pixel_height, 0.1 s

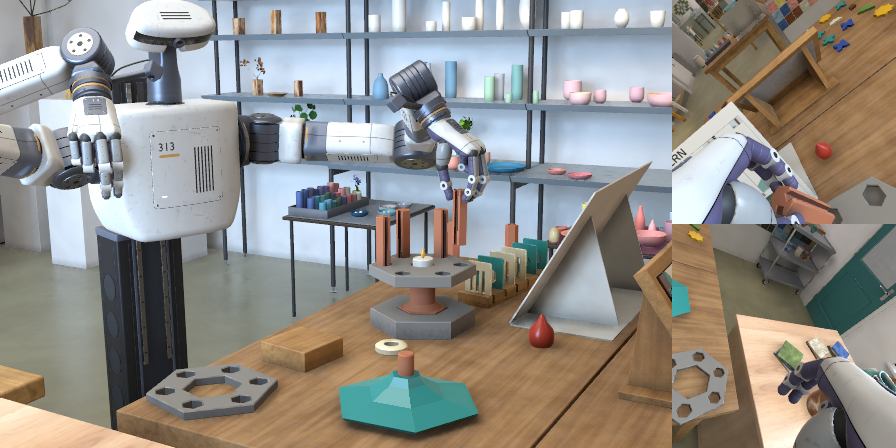R -355 228 1401, 0 100 0, 29 0 -96, 67, tips 15 6 124, 24 88 125, 7 88 126, -10 41 66, -21 39 59. L 221 296 1644, -1 100 0, -84 0 53, 20, tips 15 -28 125, 24 -63 125, 7 -64 126, -10 -43 56, -22 -41 51. Base. Camera 547, 0 21 98, 100 2 0

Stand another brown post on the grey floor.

R109184319500500500501t500500500i500500500m500500500r500500500l500500500 L458206226500497500485t501485496i499506498m500509497r500500500l500500500
